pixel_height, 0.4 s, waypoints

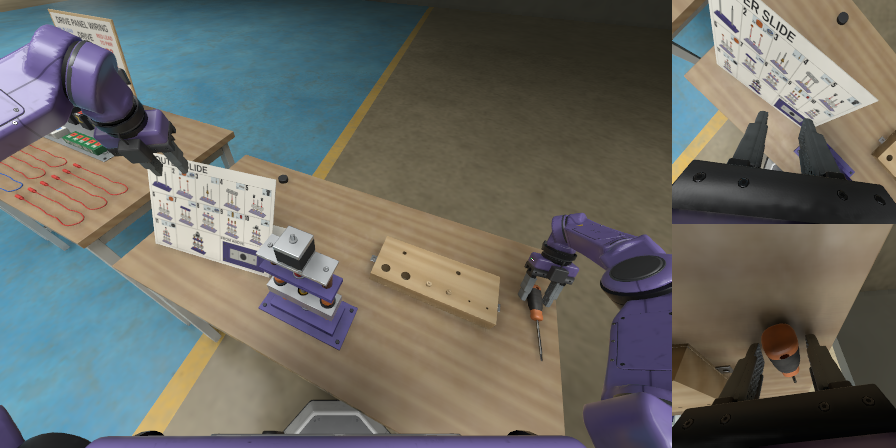R 557 682 304, -16 86 -48, 95 0 -32, 50. L -332 318 418, -6 94 34, 99 0 17, 38. Base. Head 0 50. Camera 702, 0 77 64, 100 0 0

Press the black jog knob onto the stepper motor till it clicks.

R537294037500500500500 L169165384 B500500500
